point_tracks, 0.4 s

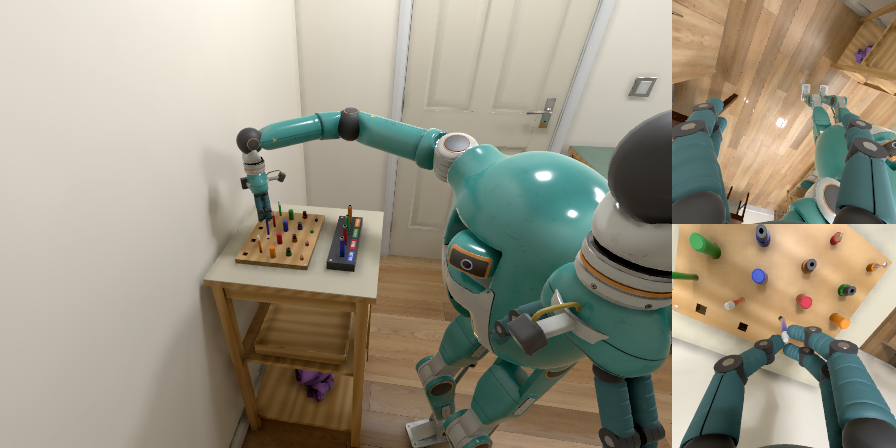R -222 -25 1069, 5 86 52, 36 47 -81, 0, tips 0 -8 145, 12 11 147, -12 6 146. L 205 163 333, 1 83 56, -26 -53 80, 126, tips 0 75 145, 12 -74 147, -12 -74 147. Base. Camera 1525, -1 -83 -55
0: (256.1, 178.8, 1.007)
1: (262.1, 213.4, 1.077)
2: (263.4, 216.3, 1.061)
3: (0.000, -0.008, 0.145)
4: (0.012, 0.011, 0.147)
5: (-0.012, 0.006, 0.146)
10: (603.0, 306.2, 0.266)
11: (501.3, 333.6, 0.392)
12: (620.4, 480.5, 0.274)
13: (0.000, 0.075, 0.145)
14: (0.012, -0.074, 0.147)
15: (-0.012, -0.074, 0.147)
base: (0.000, 0.000, 0.000)

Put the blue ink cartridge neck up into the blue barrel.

0: (275.9, 166.9, 0.954)
1: (280.8, 204.1, 1.024)
2: (282.5, 207.1, 1.008)
3: (0.000, -0.007, 0.145)
4: (0.012, 0.009, 0.146)
10: (603.3, 306.2, 0.266)
11: (501.4, 333.6, 0.392)
12: (620.7, 480.6, 0.274)
